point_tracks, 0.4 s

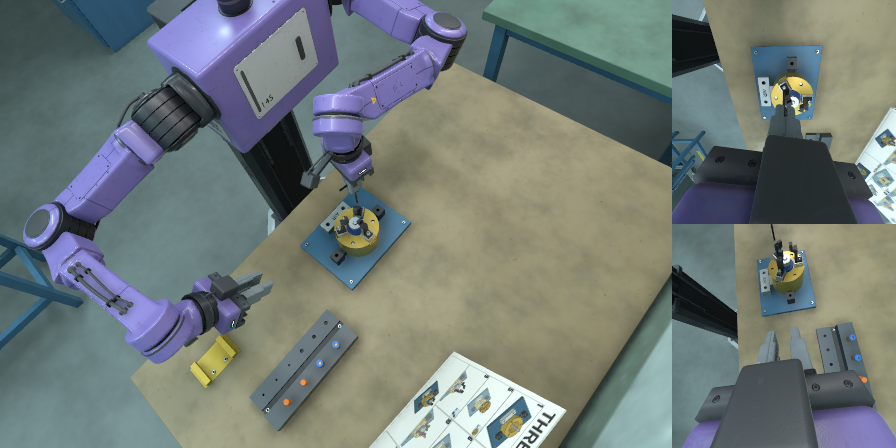R -145 115 758, 58 -22 79, 74 56 -38, 20. L 35 -82 806, 15 41 90, 58 70 -42, 3. Base. Camera 898, -15 -41 -90
0: (207.7, 306.9, 0.663)
1: (252.6, 276.5, 0.765)
2: (266.5, 289.4, 0.750)
10: (344.4, 149.0, 0.698)
11: (355.6, 186.8, 0.801)
12: (348.8, 179.4, 0.811)
base: (0.000, 0.000, 0.000)

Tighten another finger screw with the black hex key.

0: (207.5, 306.8, 0.663)
1: (252.6, 276.4, 0.765)
2: (266.4, 289.3, 0.750)
10: (344.5, 144.0, 0.673)
11: (357.3, 179.2, 0.780)
12: (347.2, 180.3, 0.782)
